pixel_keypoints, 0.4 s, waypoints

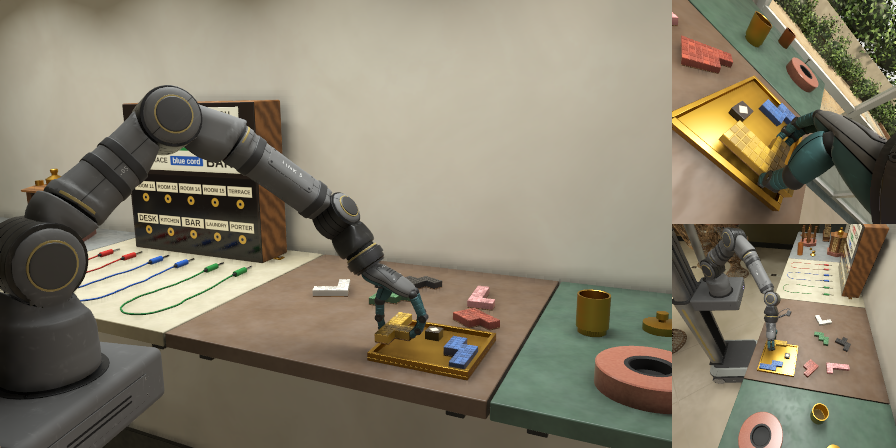R 108 174 1044, 5 97 25, 88 8 -47, 46, tips 13 6 105, 21 65 105, 5 65 105. Base. Camera 1302, -3 -98 -21

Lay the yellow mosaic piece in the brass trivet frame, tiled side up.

R562557503549655497577662504t500521497i499490498m499490497
